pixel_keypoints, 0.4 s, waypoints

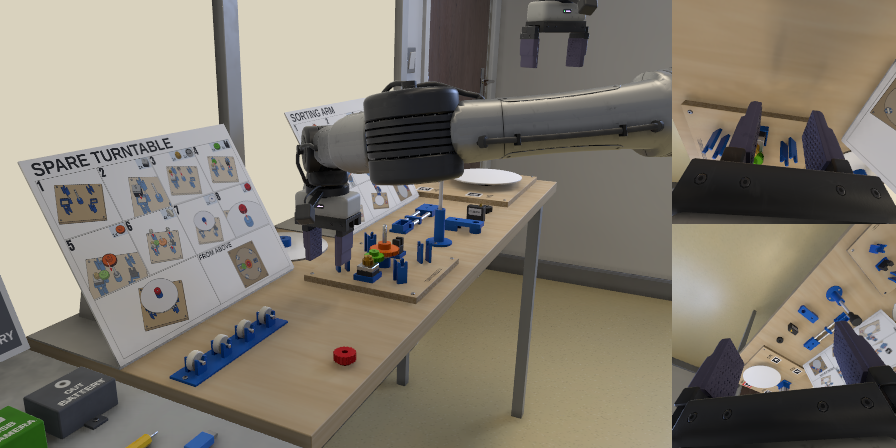R 404 -305 1159, 0 96 29, -93 11 -34, 94. L -13 48 1018, 1 96 29, -87 -13 47, 44. Base. Camera 1217, -1 -96 -29

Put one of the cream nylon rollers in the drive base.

R720155500 L430468399416579404451590401 B500500500
